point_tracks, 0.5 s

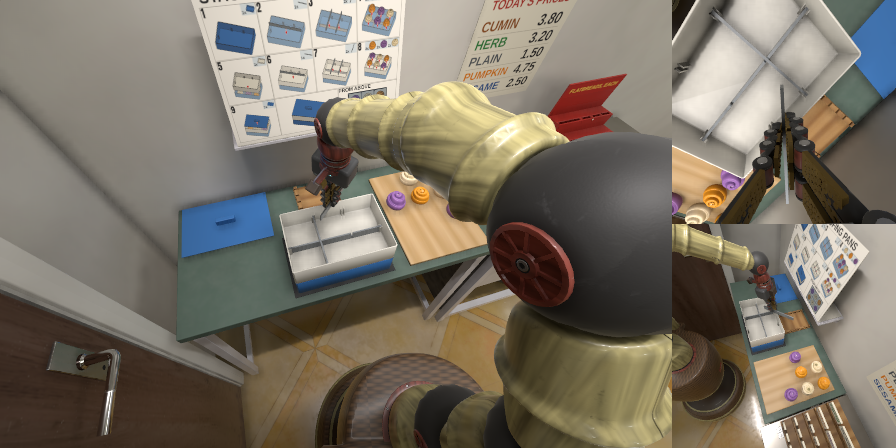R -12 -64 758, -6 41 91, -86 -48 16, 3. Base. Camera 768, 0 -57 -82
0: (332.8, 172.7, 0.649)
1: (334.2, 200.7, 0.756)
2: (326.8, 196.7, 0.760)
base: (0.000, 0.000, 0.000)

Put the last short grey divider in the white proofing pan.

0: (355.0, 189.9, 0.625)
1: (355.3, 219.8, 0.727)
2: (347.5, 220.5, 0.725)
